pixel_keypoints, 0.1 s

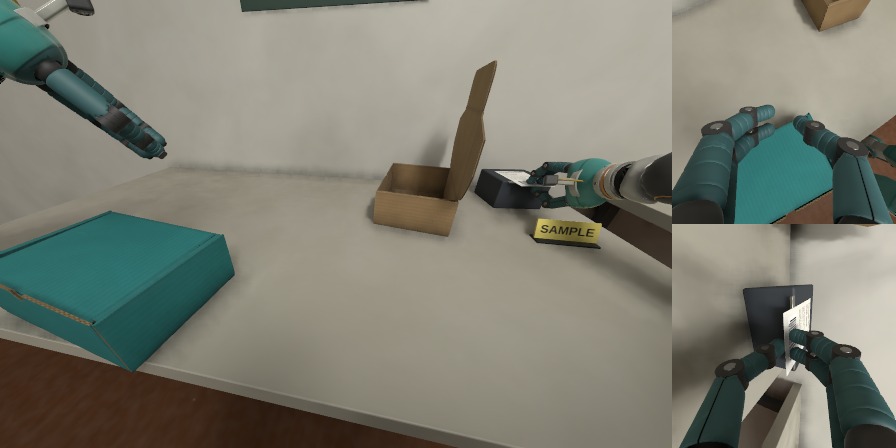R 472 -87 523, 6 -11 99, 2 -99 -11, 3, tips 0 -6 145, 12 14 147, -12 13 147. L -237 -101 282, 41 51 76, 69 37 -62, 20, tips 0 19 145, 12 -18 147, -12 -18 147. Base. Head 0 30. Camera 1060, 0 -87 -50

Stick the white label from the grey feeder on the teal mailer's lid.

R754438501699449500700438502t500507495i500491496m500491496 L166216500315383495310376505t500500500i500500500m500500501 B500500500
